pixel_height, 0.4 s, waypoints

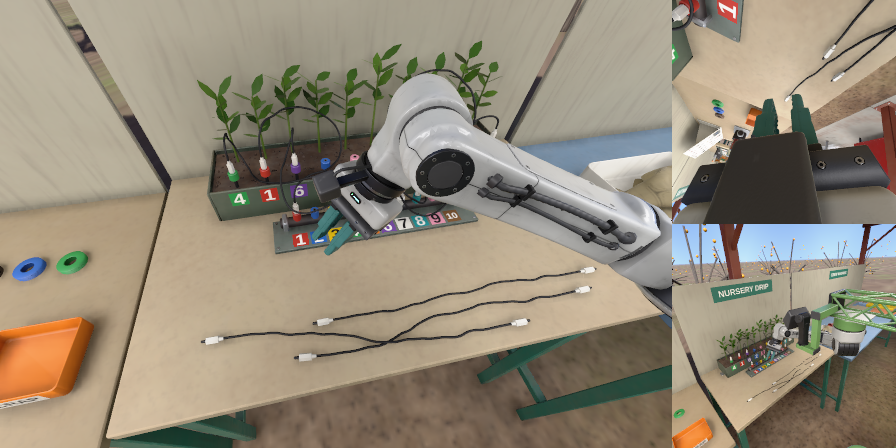R -12 355 267, -48 87 -5, 64 32 -70, 20. Base. Head -12 50. Camera 537, 0 77 64, 100 0 0

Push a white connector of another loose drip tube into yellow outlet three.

R351279115464530524500 B500500500
